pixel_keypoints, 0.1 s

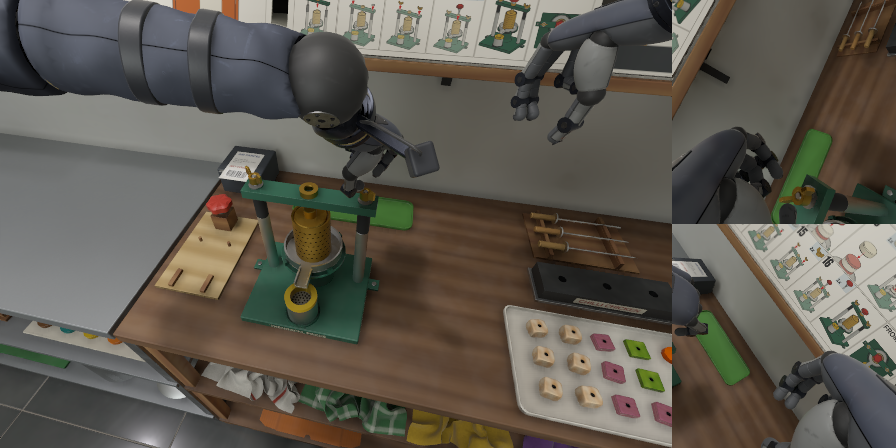R 241 -122 375, 0 68 73, -23 -71 67, 37, tips 15 21 125, 24 73 125, 6 72 125, -10 40 66, -21 39 60. L 44 -61 479, -14 56 82, -67 55 -49, 15, tips 17 -26 106, 17 -68 108, 7 -44 74, -10 -40 66, -21 -39 59. Base. Camera 571, 0 -69 -73

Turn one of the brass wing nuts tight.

R767160500719361504690327496t500500500i500500500m500500500r500500500l500500500 L552318466522434472536416473t501500500i500500500m500500500r500500500l499500500 B500500500
